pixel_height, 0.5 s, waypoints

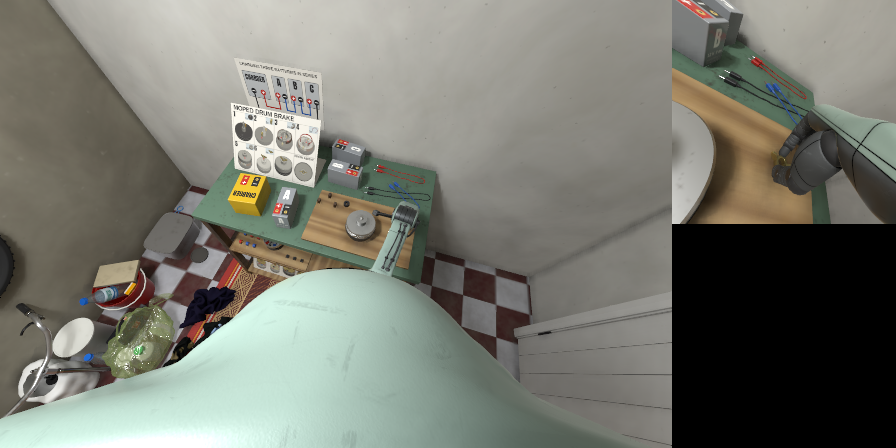R 263 898 537, 0 100 0, 49 0 87, 6, tips 20 39 147, 21 74 149, 8 53 78, -13 50 69. Camera 928, 0 86 51, 100 0 0

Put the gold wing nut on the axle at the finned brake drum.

R398221045500500500494t501504499i501494498m500501498r500502498
